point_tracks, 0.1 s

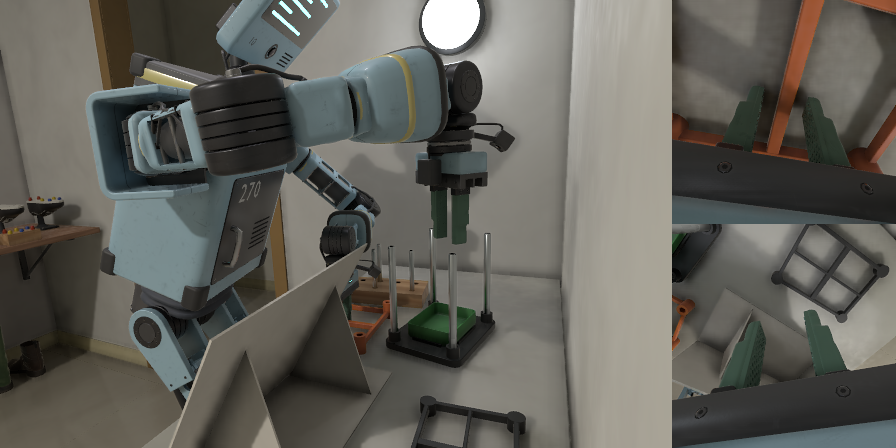R 172 13 631, 6 98 20, 37 16 -92, 36. L 19 242 1036, 6 98 19, -43 20 -88, 36. Base. Camera 1176, -6 -98 -19
0: (447.9, 151.8, 0.607)
1: (437.5, 228.6, 0.656)
2: (460.2, 235.4, 0.605)
10: (339.8, 274.3, 1.013)
11: (337.7, 325.0, 1.012)
12: (347.0, 315.9, 1.061)
base: (0.000, 0.000, 0.000)

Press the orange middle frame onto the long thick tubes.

0: (447.9, 151.8, 0.607)
1: (437.5, 228.7, 0.656)
2: (460.1, 235.5, 0.605)
10: (339.7, 274.6, 1.013)
11: (337.6, 325.3, 1.012)
12: (346.9, 316.3, 1.061)
